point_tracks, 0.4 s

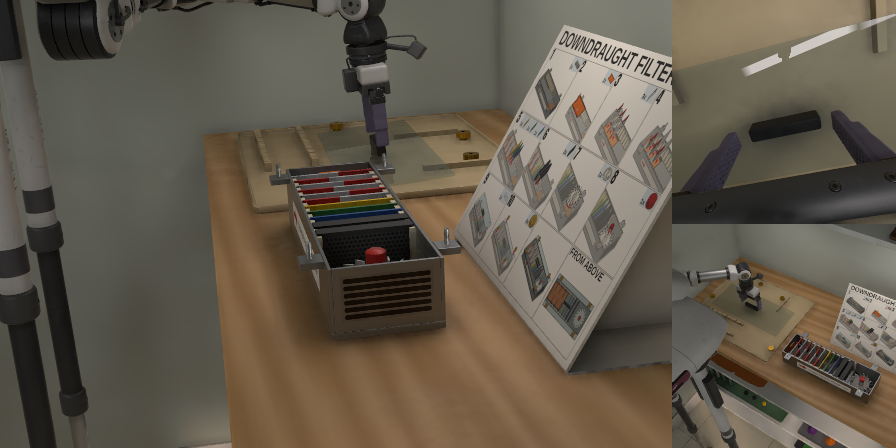R 70 -158 1741, 13 94 31, 12 30 -95, 100. Base. Camera 1232, -6 -95 -30
0: (367.5, 61.5, 1.703)
1: (370.3, 123.5, 1.798)
2: (381.7, 138.5, 1.684)
base: (0.000, 0.000, 0.000)

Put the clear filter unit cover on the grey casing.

0: (367.8, 73.2, 1.709)
1: (370.7, 134.4, 1.804)
2: (382.0, 150.1, 1.690)
